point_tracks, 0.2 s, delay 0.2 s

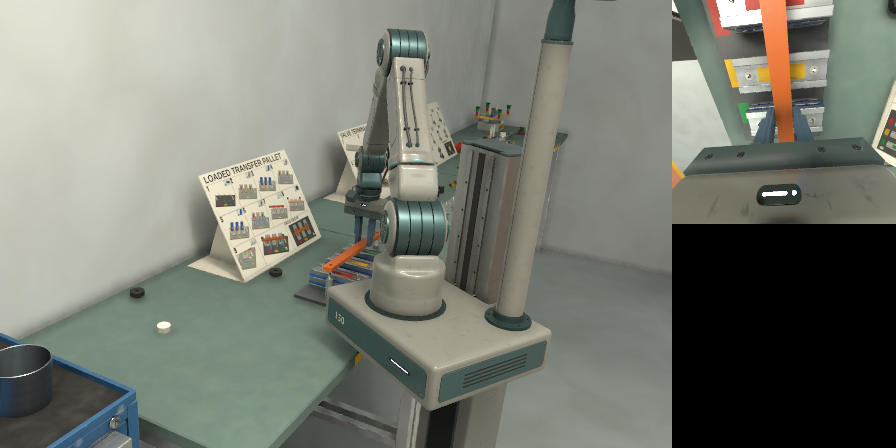R 75 44 1659, -7 94 33, -89 -21 41, 23. Base. Camera 691, 7 -94 -33
0: (366.6, 197.0, 1.620)
1: (370.2, 241.2, 1.650)
2: (355.7, 237.7, 1.668)
base: (0.000, 0.000, 0.000)

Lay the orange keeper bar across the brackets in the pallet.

0: (366.6, 200.2, 1.622)
1: (366.1, 243.3, 1.656)
2: (359.3, 241.7, 1.665)
